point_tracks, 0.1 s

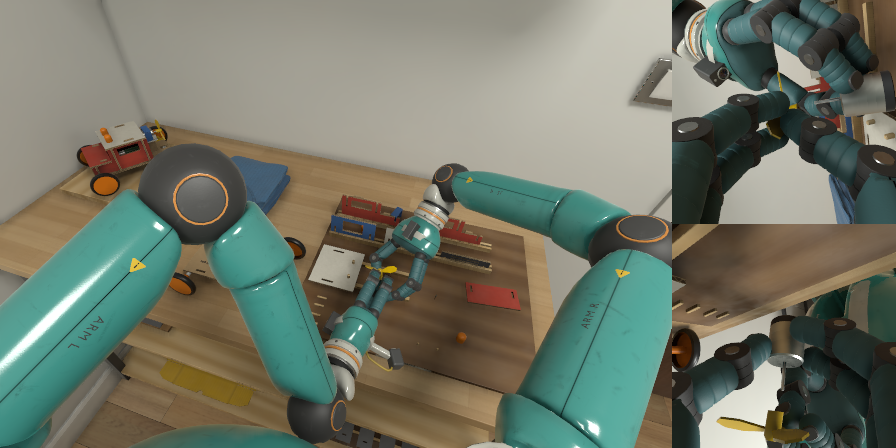R 87 121 649, -54 84 0, 68 44 -59, 13, tips 0 -16 145, 12 12 144, -12 18 147. L 72 100 606, 41 -56 72, -30 66 68, 0, tips 0 6 145, 12 -5 146, -12 -4 146. Base. Camera 621, 3 -71 -71
0: (417.4, 234.1, 0.649)
1: (375.3, 283.8, 0.659)
2: (389.1, 293.8, 0.639)
3: (0.000, -0.016, 0.145)
4: (0.012, 0.012, 0.144)
5: (-0.012, 0.018, 0.147)
10: (350.2, 336.0, 0.519)
11: (374.4, 284.1, 0.612)
12: (378.8, 277.7, 0.599)
13: (0.000, 0.006, 0.145)
14: (0.012, -0.005, 0.146)
15: (-0.012, -0.004, 0.146)
base: (0.000, 0.000, 0.000)

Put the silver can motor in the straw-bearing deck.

0: (417.4, 234.1, 0.649)
1: (377.9, 285.7, 0.655)
2: (386.3, 291.8, 0.643)
3: (0.000, -0.009, 0.142)
4: (0.012, 0.011, 0.145)
5: (-0.012, 0.007, 0.143)
10: (346.5, 334.8, 0.520)
11: (374.3, 285.9, 0.614)
12: (379.2, 279.7, 0.600)
13: (0.000, 0.005, 0.144)
15: (-0.012, -0.001, 0.145)
